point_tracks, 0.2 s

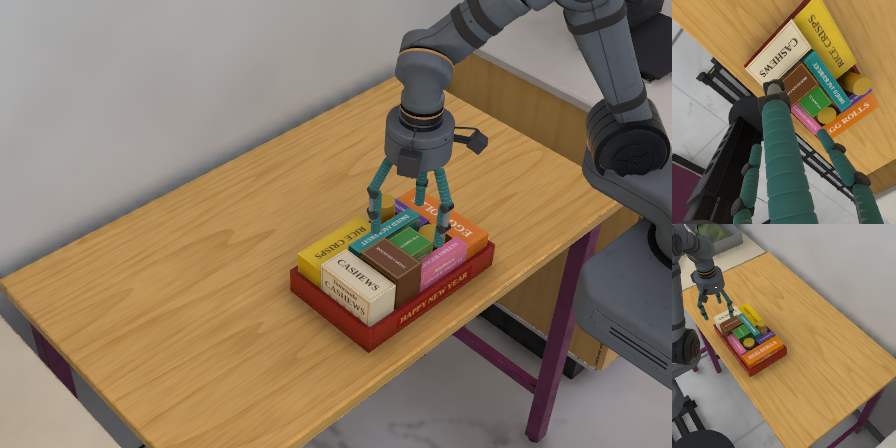R 119 -2 1521, -2 75 66, -68 -49 54, 100. Base. Camera 1216, 2 -75 -66
0: (415.9, 161.3, 1.441)
1: (438.6, 240.7, 1.488)
2: (383.2, 203.4, 1.553)
base: (0.000, 0.000, 0.000)

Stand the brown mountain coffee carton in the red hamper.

done
